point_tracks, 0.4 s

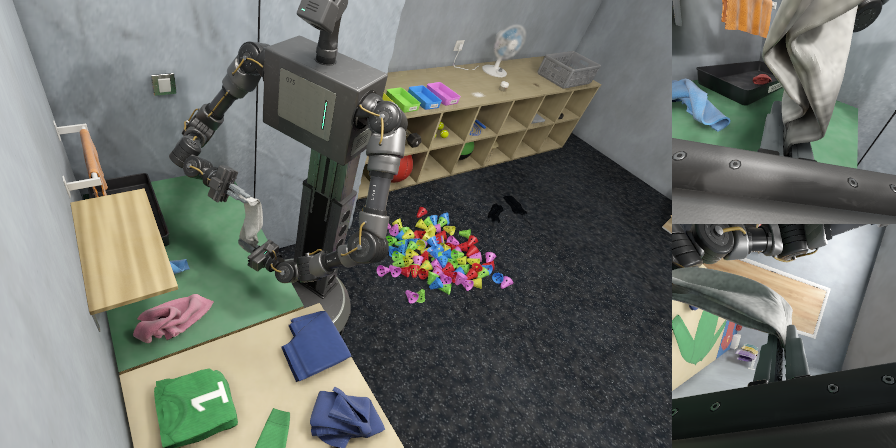R -287 -82 1339, 81 49 -33, 43 -87 -25, 6. L -329 62 1502, -81 -49 33, 57 -51 65, 4. Base. Camera 2058, 15 -71 -69
0: (216.5, 179.6, 1.378)
1: (242.2, 200.6, 1.342)
2: (245.3, 193.4, 1.335)
10: (267.7, 257.9, 1.463)
11: (244.4, 238.6, 1.510)
12: (239.6, 242.3, 1.494)
base: (0.000, 0.000, 0.000)

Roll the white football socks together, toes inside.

0: (216.3, 179.8, 1.378)
1: (243.0, 199.8, 1.344)
2: (244.1, 194.4, 1.333)
10: (267.9, 257.1, 1.463)
11: (244.2, 238.0, 1.508)
12: (240.2, 241.1, 1.495)
